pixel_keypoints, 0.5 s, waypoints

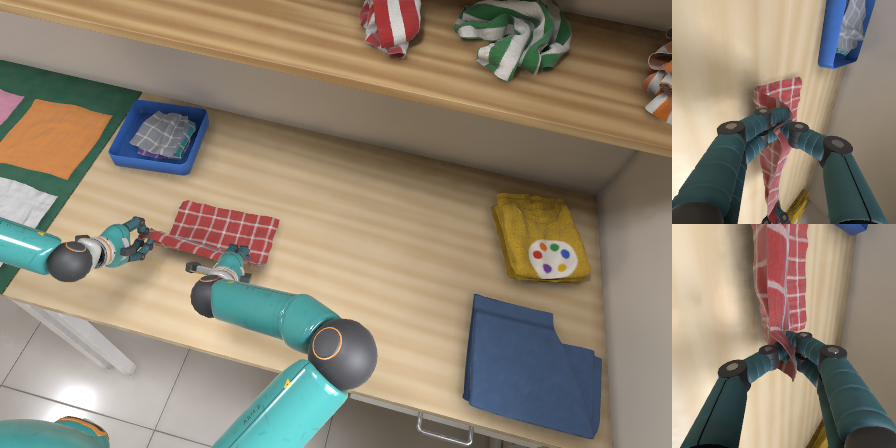R -216 79 1052, 1 -20 98, 18 -96 -20, 0, tips 0 -2 144, 12 3 147, -12 4 147. L -430 24 1065, 20 -19 96, 19 -96 -22, 0, tips 0 0 141, 12 -3 144, -12 -6 145. Base. Camera 1842, 6 -53 -84

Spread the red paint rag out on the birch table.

R388611508400589508401578508t500527482i500477486m500475486 L274567510309540510308553510t500482488i500516490m500519489
